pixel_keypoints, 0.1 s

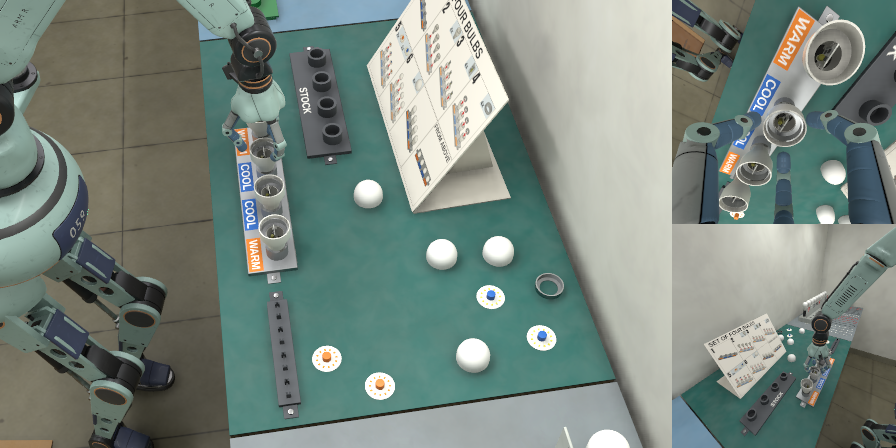R -137 -152 1610, 2 62 79, 99 -13 8, 59, tips 0 -38 146, 32 19 147, -33 18 147. Base. Camera 1265, -2 -62 -78

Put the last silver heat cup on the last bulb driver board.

R420301495404376495448368495t500500500i500500500m500500500
